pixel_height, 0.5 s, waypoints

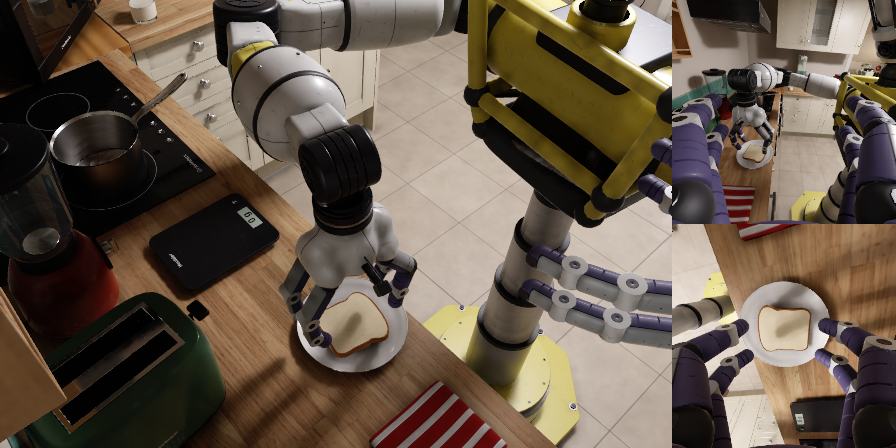R 27 867 591, 6 100 3, -86 7 -50, 114, tips 29 -70 234, 29 70 234, -29 70 234, -29 -70 234. L 312 519 469, -65 7 76, 75 -6 65, 202, tips 29 117 235, 29 -117 234, -29 -117 234, -29 117 234. Camera 949, 0 75 67, 100 0 0

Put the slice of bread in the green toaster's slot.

R349311056500500500501t500500500i500501500m500500500r500500500 L606220430
